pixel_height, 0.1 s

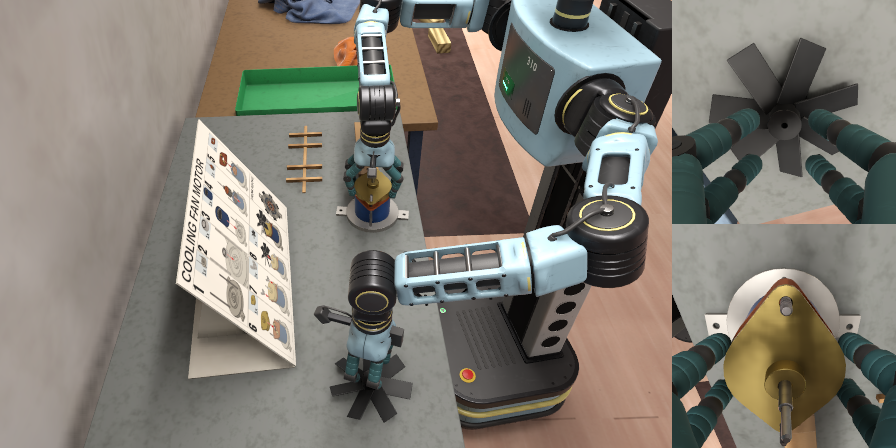R 59 779 902, -1 100 7, -99 -1 10, 71, tips 19 -43 131, 19 44 131, -19 46 131, -19 -45 131. L 34 803 471, 0 100 0, 34 0 94, 32, tips 19 24 131, 19 -24 131, -19 -24 131, -19 24 131. Base. Camera 866, -2 70 71, 100 3 0

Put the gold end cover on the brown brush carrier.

R372185087500500500516t500492500i500507500m500507500r500493500 L370366062t500500499i500500500m500500500r500500500 B500500500
